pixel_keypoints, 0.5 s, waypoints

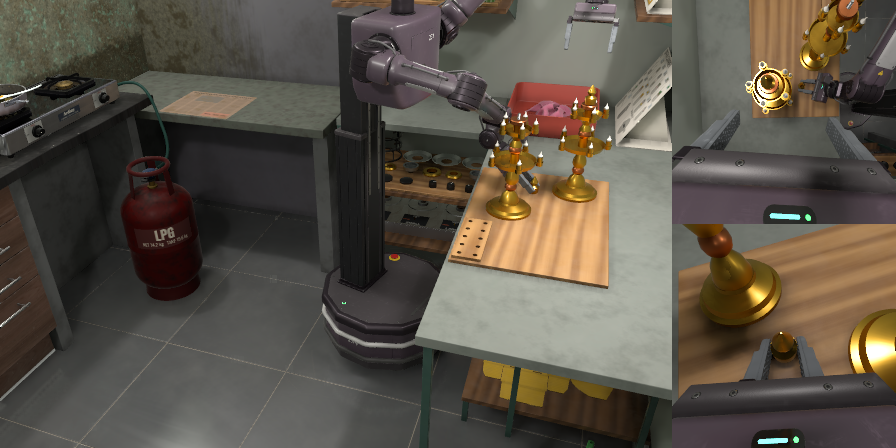R 633 -119 2004, 63 78 -4, -59 44 -68, 31. L 744 -522 1839, -12 97 20, -90 -19 40, 110. Base. Camera 1763, -4 -86 -51

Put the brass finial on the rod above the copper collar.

R671387492696429488693432498 L757172500726233500773238500 B500500500
